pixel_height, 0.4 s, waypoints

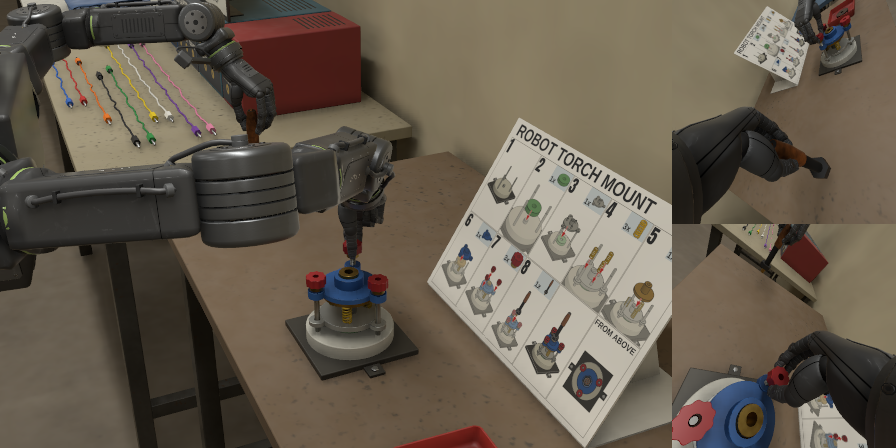R 12 583 1065, 0 100 0, 6 0 100, 20, tips 13 21 105, 20 54 105, 5 53 105, -8 35 47, -18 35 42. L -160 525 1407, 0 100 0, -90 0 43, 15, tips 12 -24 105, 17 -53 106, 3 -51 105, -10 -45 102, -23 -46 92. Base. Camera 715, -1 46 89, 100 2 0

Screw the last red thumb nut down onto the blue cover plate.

R353247127500500500485t502523492i498488496m499488495r499501500l500500500 L252125190500500500485t502486496i501514495m501502499r500500500l500500500 B500500500
